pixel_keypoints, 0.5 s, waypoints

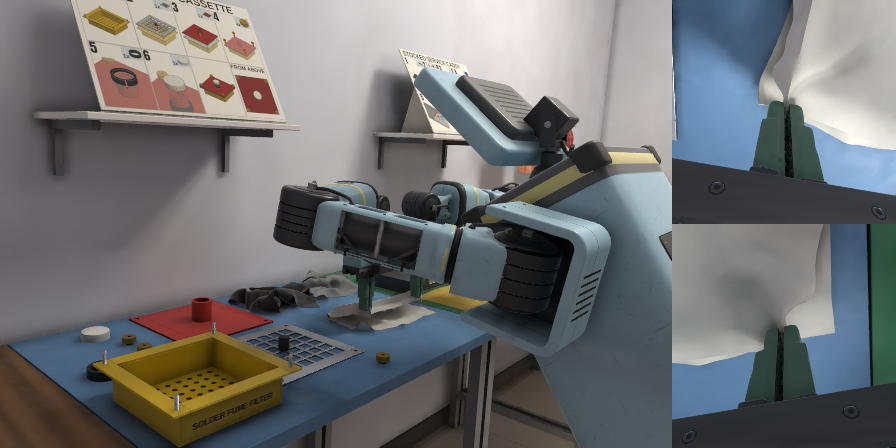R 196 163 1340, -3 99 15, 67 -10 73, 2. L 64 176 1210, -3 99 15, 66 -9 74, 2. Base. Camera 410, 4 -99 -15

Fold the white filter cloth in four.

R587544498582618499586615495 L536558500535636498531639502 B500500500
